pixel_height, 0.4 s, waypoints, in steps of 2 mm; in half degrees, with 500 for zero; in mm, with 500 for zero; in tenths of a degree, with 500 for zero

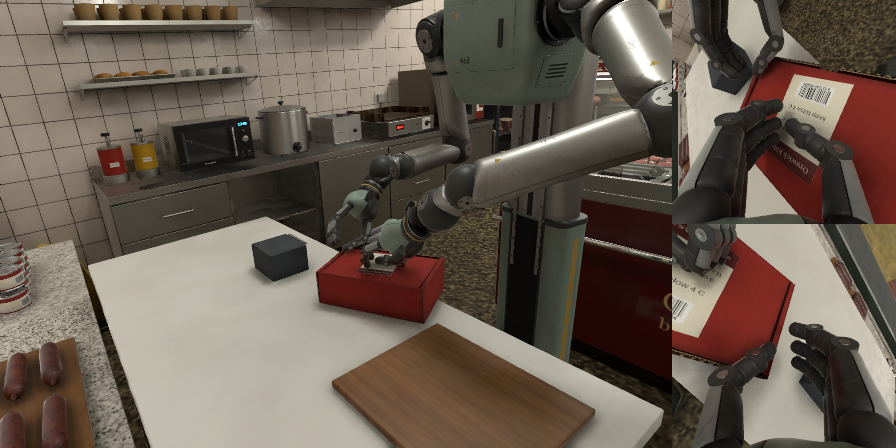R -18 391 965, -53 61 -59, -80 -60 9, 16, tips 0 -18 145, 23 15 147, 0 15 147, -23 15 147. L 60 395 863, -46 64 61, 80 59 -2, 2, tips 0 10 144, 23 -10 147, 0 -10 146, -23 -11 147. Base. Camera 1354, -3 33 94, 100 8 0

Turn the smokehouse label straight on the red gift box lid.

R339235488502501500531t500477501i500511500m500511500r500511500 L378247493500500499533t500525503i500489500m500489501r500490500 B500500500
